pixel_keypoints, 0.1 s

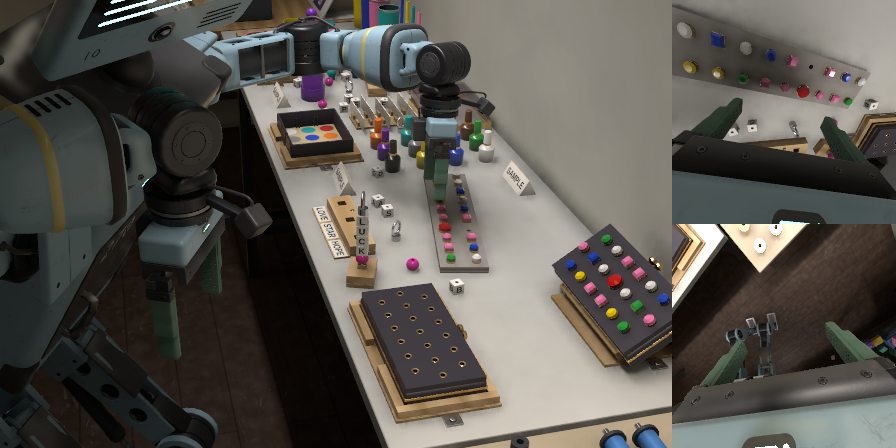R -152 93 980, 0 87 50, -23 48 -84, 110. L 172 -72 1623, -4 94 33, 4 34 -94, 110. Base. Camera 827, 0 -87 -50

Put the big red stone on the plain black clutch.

R346482500 L607348486606469492597428490 B500500500
